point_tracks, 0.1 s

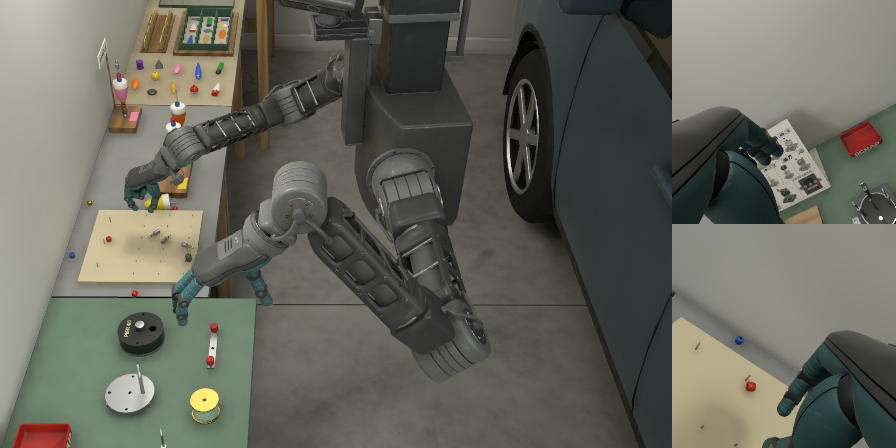R -477 -41 1988, -11 72 68, -99 -11 -5, 11, tips 15 28 124, 15 65 125, 6 43 74, -10 40 66. L -158 112 1148, -3 76 65, 99 -7 14, 96, tips 15 12 123, 21 -106 124, 4 -106 125, -13 -107 122. Base. Camera 1389, 4 -76 -65
0: (139.2, 168.8, 1.907)
1: (148.2, 206.9, 1.989)
2: (135.4, 205.6, 1.987)
3: (0.015, 0.028, 0.124)
4: (0.015, 0.065, 0.125)
5: (0.006, 0.043, 0.074)
6: (-0.010, 0.040, 0.066)
10: (219.0, 238.4, 1.071)
11: (264.6, 297.9, 1.156)
12: (182.8, 304.8, 1.141)
13: (0.015, 0.012, 0.123)
14: (0.021, -0.106, 0.124)
15: (0.004, -0.106, 0.125)
16: (-0.013, -0.107, 0.122)
base: (0.000, 0.000, 0.000)

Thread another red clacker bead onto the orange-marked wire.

0: (149.1, 182.7, 1.863)
1: (157.1, 225.6, 1.932)
2: (144.5, 223.4, 1.933)
3: (0.015, 0.027, 0.124)
6: (-0.010, 0.040, 0.065)
10: (219.2, 238.5, 1.071)
11: (264.7, 297.9, 1.157)
12: (182.9, 304.7, 1.141)
